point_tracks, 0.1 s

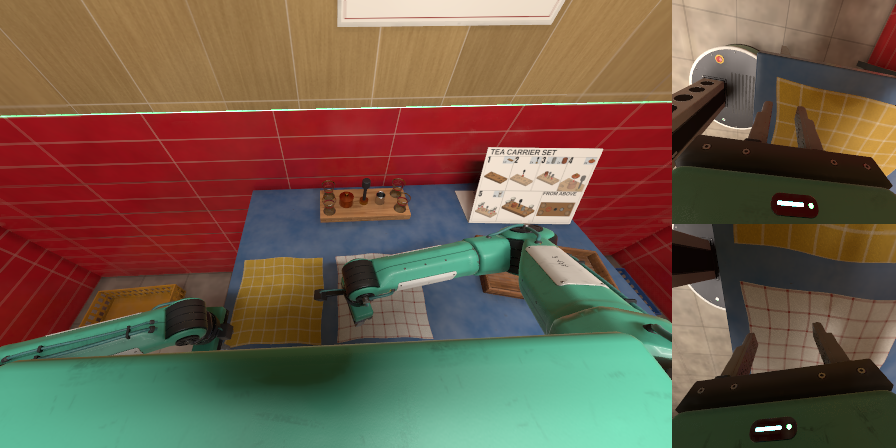R 51 247 651, -1 61 79, -29 -76 58, 72. L -307 324 629, 0 60 80, -4 -80 60, 30. Base. Camera 752, 0 -60 -80
0: (355.9, 293.2, 0.556)
1: (358.2, 324.2, 0.624)
2: (347.4, 293.0, 0.678)
10: (205.9, 329.1, 0.533)
11: (228.0, 328.8, 0.645)
12: (223.5, 348.6, 0.614)
base: (0.000, 0.000, 0.000)

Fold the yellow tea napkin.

0: (339.6, 310.1, 0.536)
1: (341.9, 340.7, 0.604)
2: (335.6, 306.4, 0.659)
10: (205.9, 329.2, 0.533)
11: (228.0, 328.8, 0.644)
12: (223.5, 348.7, 0.614)
